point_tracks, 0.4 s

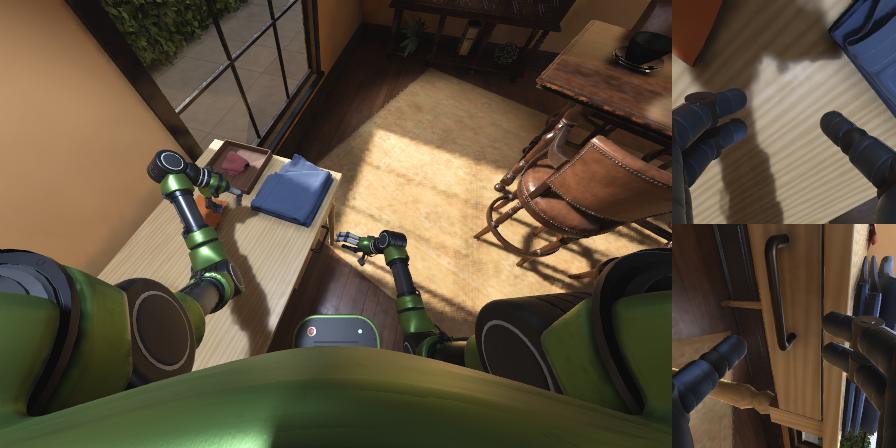R 24 75 927, -86 -11 50, -37 -55 -75, 51, tips 0 -35 145, 12 34 147, -12 34 147. L -389 -68 814, 0 47 88, 94 -31 16, 50, tips 0 34 145, 12 -33 147, -12 -33 147. Base. Head 0 62. Camera 1625, 0 -47 -88
0: (368.0, 245.7, 0.868)
1: (343.8, 245.3, 0.954)
2: (337.8, 236.8, 0.901)
3: (0.000, -0.035, 0.145)
4: (0.012, 0.034, 0.147)
5: (-0.012, 0.034, 0.147)
10: (211.8, 183.5, 0.708)
11: (237.6, 201.4, 0.820)
12: (218.2, 207.1, 0.809)
13: (0.000, 0.034, 0.145)
14: (0.012, -0.033, 0.147)
15: (-0.012, -0.033, 0.147)
base: (0.000, 0.000, 0.000)
head: (-0.002, 1.082)

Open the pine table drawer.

0: (360.7, 247.1, 0.904)
1: (335.7, 244.3, 0.974)
2: (332.3, 238.7, 0.933)
3: (0.000, -0.025, 0.144)
4: (0.012, 0.025, 0.146)
5: (-0.012, 0.025, 0.146)
10: (211.8, 183.5, 0.708)
11: (237.6, 201.4, 0.820)
12: (218.1, 207.1, 0.809)
